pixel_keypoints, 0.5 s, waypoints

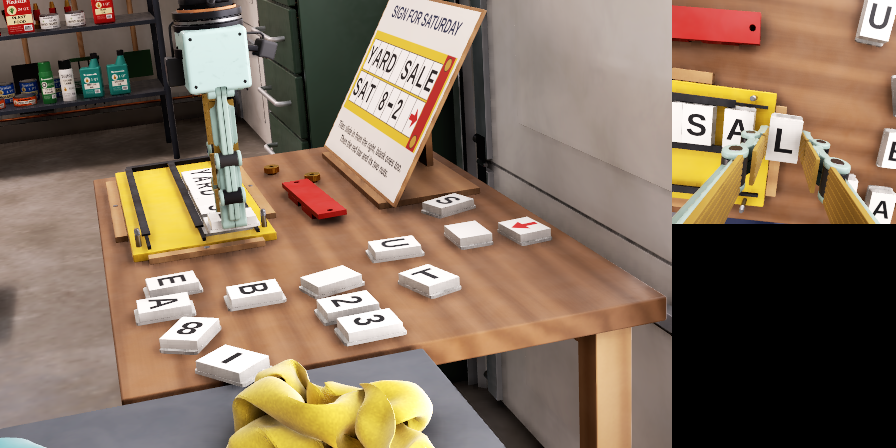R -144 -26 1401, 9 95 29, 24 26 -94, 43. Camera 456, -9 -95 -30

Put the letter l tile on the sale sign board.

R385359505393479502399495509
